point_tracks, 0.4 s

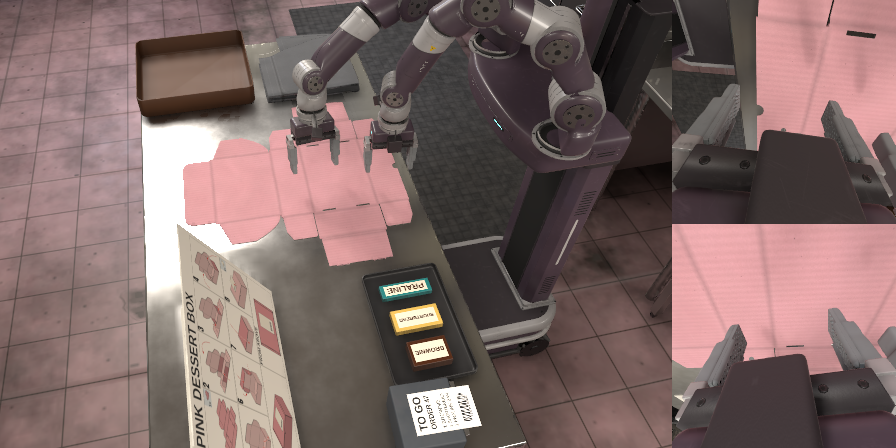R -53 -149 1473, 2 77 64, 94 -23 25, 94. L 129 -148 1483, -1 65 76, -99 9 -8, 94. Base. Camera 1086, 1 -65 -76
0: (311.1, 118.3, 1.397)
1: (291.0, 166.6, 1.459)
2: (335.4, 157.0, 1.488)
10: (391.4, 125.2, 1.392)
11: (364.6, 164.6, 1.479)
12: (410.4, 161.0, 1.488)
base: (0.000, 0.000, 0.000)

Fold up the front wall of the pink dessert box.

0: (307.7, 122.7, 1.386)
1: (285.6, 169.3, 1.451)
2: (331.8, 163.4, 1.472)
10: (390.3, 121.4, 1.398)
11: (364.1, 162.6, 1.481)
12: (408.7, 155.7, 1.498)
